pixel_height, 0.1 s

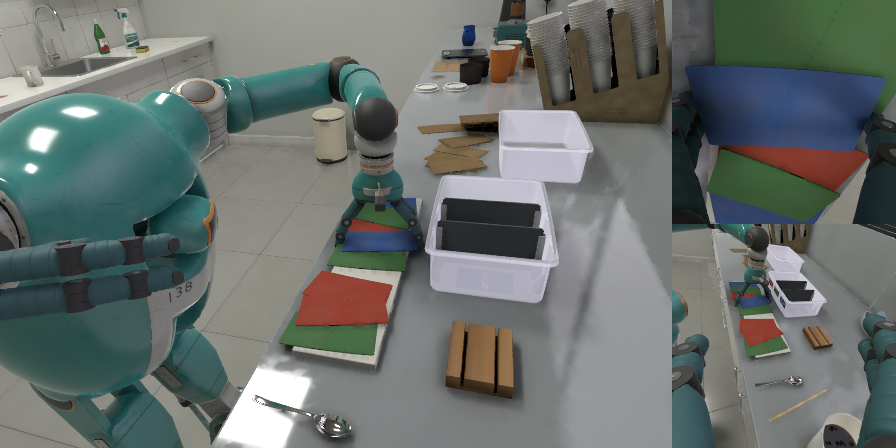R -191 188 293, 64 29 71, 77 -25 -58, 126, tips 0 -75 146, 12 74 147, -12 74 147. L 47 467 722, 0 100 0, -100 0 7, 126, tips 0 76 145, 12 -76 145, -12 -75 146. Base. Camera 482, -4 51 86, 100 8 0

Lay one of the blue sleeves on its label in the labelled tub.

R111254293 L378239015500500500494t500499501i500500500m500499500 B500500500
